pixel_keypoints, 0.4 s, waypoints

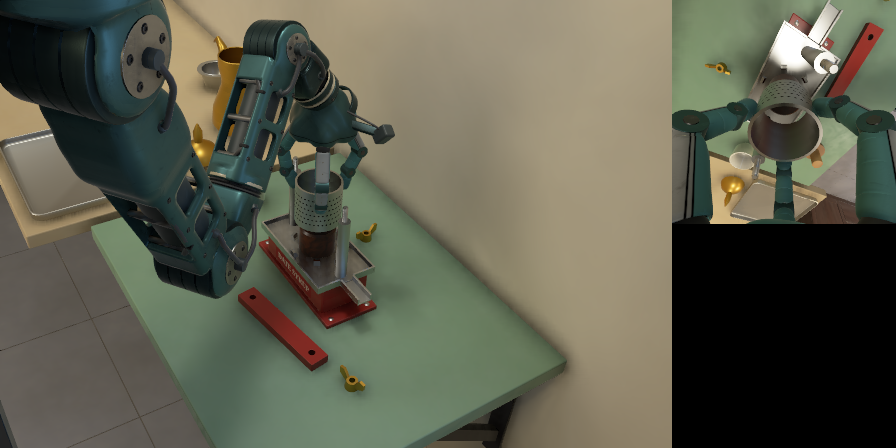R -23 -53 1062, -5 79 62, -85 29 -44, 63, tips 0 -38 152, 35 20 152, -36 21 152. Base. Camera 792, 5 -78 -62

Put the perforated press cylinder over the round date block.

R487348508503445505463464512t500520494i474485490m526486490 B500500500
